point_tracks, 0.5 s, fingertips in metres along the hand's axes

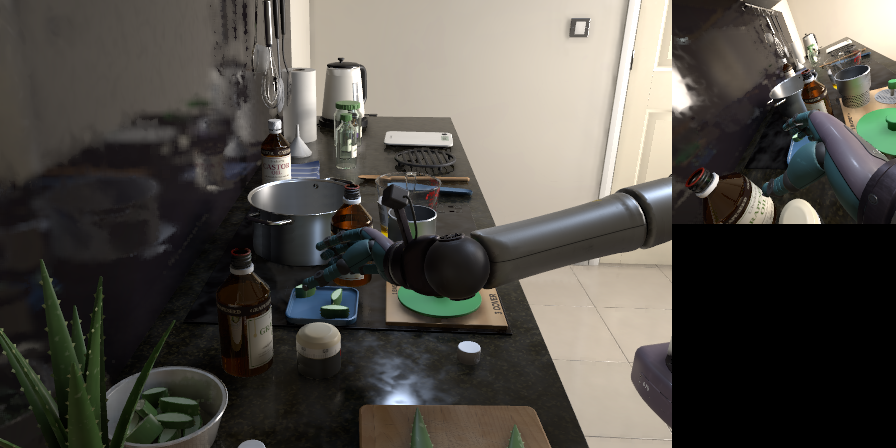R -25 59 931, -88 34 33, 17 -43 89, 89, tips 15 -5 124, 21 98 125, 4 99 126, -13 99 121, -28 97 106. Base. Camera 520, 0 -93 -37
0: (393.4, 236.7, 0.891)
1: (310.1, 283.0, 0.882)
2: (325.1, 246.5, 0.979)
3 thumb: (0.015, -0.005, 0.124)
4 index: (0.021, 0.098, 0.125)
5 middle: (0.004, 0.099, 0.126)
6 ring: (-0.013, 0.099, 0.121)
7 little: (-0.028, 0.097, 0.106)
base: (0.000, 0.000, 0.000)

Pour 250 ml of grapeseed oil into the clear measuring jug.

0: (373.8, 245.4, 0.874)
1: (298.4, 305.0, 0.835)
2: (293.8, 265.9, 0.934)
3 thumb: (0.015, -0.006, 0.124)
4 index: (0.021, 0.099, 0.125)
7 little: (-0.028, 0.099, 0.105)
